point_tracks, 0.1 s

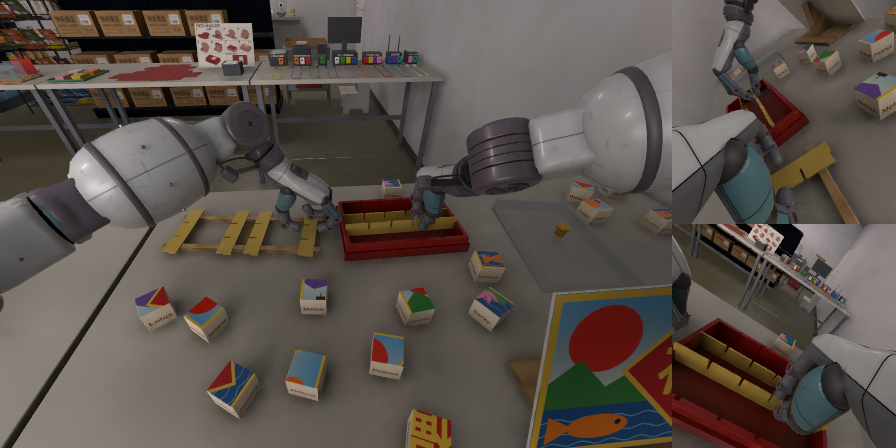R 191 -10 612, -1 71 70, -6 -70 71, 0, tips 22 50 153, 32 66 154, 6 68 154. L -60 14 638, 0 77 63, -100 -2 3, 20, tips 24 -30 133, 25 -86 135, 9 -55 92. Base. Camera 429, 0 -77 -63
0: (437.1, 172.3, 0.528)
1: (423.6, 221.6, 0.605)
2: (421.0, 215.3, 0.619)
3: (0.022, 0.050, 0.153)
4: (0.032, 0.066, 0.154)
5: (0.006, 0.068, 0.154)
10: (305.0, 183.6, 0.562)
11: (300.0, 228.9, 0.639)
12: (317.3, 229.3, 0.638)
13: (0.024, -0.030, 0.133)
14: (0.025, -0.086, 0.135)
15: (0.009, -0.055, 0.092)
base: (0.000, 0.000, 0.000)

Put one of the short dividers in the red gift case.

0: (436.5, 175.1, 0.532)
1: (423.1, 223.8, 0.609)
2: (420.4, 217.3, 0.623)
3: (0.027, 0.082, 0.138)
4: (0.029, 0.045, 0.144)
5: (0.007, 0.056, 0.147)
10: (305.2, 185.3, 0.565)
11: (300.0, 230.2, 0.641)
12: (317.5, 230.6, 0.640)
15: (0.009, -0.055, 0.093)
